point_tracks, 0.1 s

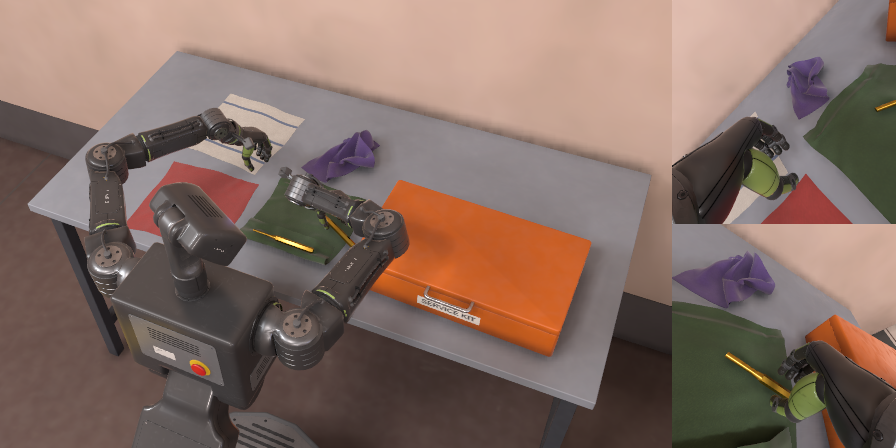R -5 -7 2067, 3 67 74, 80 -46 39, 32, tips 15 23 124, 21 70 126, 4 70 125, -12 71 121, -27 73 110. L -217 -173 2153, 6 69 72, -66 57 -49, 36, tips 14 -21 124, 21 -72 126, 4 -73 125, -12 -74 121, -27 -75 110. Base. Camera 1562, -2 -67 -74
0: (331.8, 188.8, 1.978)
1: (325.4, 224.7, 2.057)
2: (340.8, 215.8, 2.077)
3: (0.015, 0.023, 0.124)
4: (0.021, 0.070, 0.126)
5: (0.004, 0.070, 0.125)
6: (-0.012, 0.071, 0.121)
7: (-0.027, 0.073, 0.110)
10: (251.3, 127.5, 2.066)
11: (250.1, 166.4, 2.139)
12: (264.5, 155.8, 2.166)
13: (0.014, -0.021, 0.124)
14: (0.021, -0.072, 0.126)
15: (0.004, -0.073, 0.125)
16: (-0.012, -0.074, 0.121)
17: (-0.027, -0.075, 0.110)
base: (0.000, 0.000, 0.000)

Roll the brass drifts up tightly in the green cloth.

0: (332.1, 189.7, 1.980)
1: (325.3, 225.3, 2.060)
2: (340.9, 216.4, 2.080)
10: (251.3, 127.5, 2.067)
11: (250.1, 166.5, 2.139)
12: (264.6, 155.8, 2.167)
13: (0.015, -0.021, 0.124)
16: (-0.012, -0.073, 0.121)
